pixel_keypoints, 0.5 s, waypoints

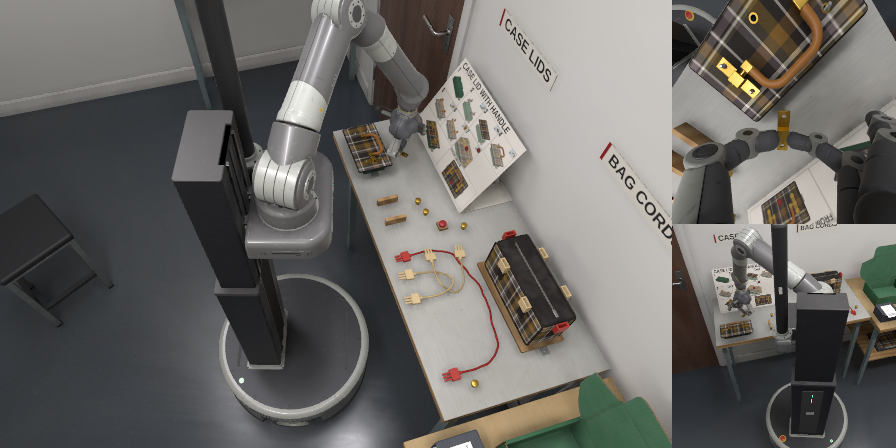R 216 -251 1674, -1 53 85, 54 -71 45, 9, tips 0 -18 158, 30 110 168, 0 14 160, -30 110 167. Base. Camera 2164, -1 -54 -84

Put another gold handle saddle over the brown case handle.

R554336506548375508553373502t500502499i500500500m500496498r500500500 B500500500
